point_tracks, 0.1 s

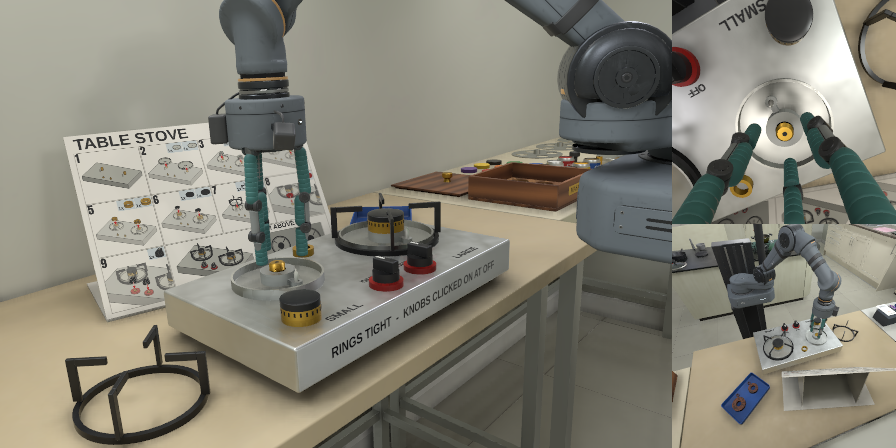R -81 31 774, 5 96 27, -46 26 -85, 53. Camera 356, -5 -96 -27
0: (268.3, 158.0, 0.742)
1: (289.5, 238.1, 0.805)
2: (259.6, 253.9, 0.743)

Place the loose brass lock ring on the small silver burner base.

0: (272.9, 144.9, 0.757)
1: (287.8, 224.4, 0.823)
2: (270.3, 239.3, 0.756)
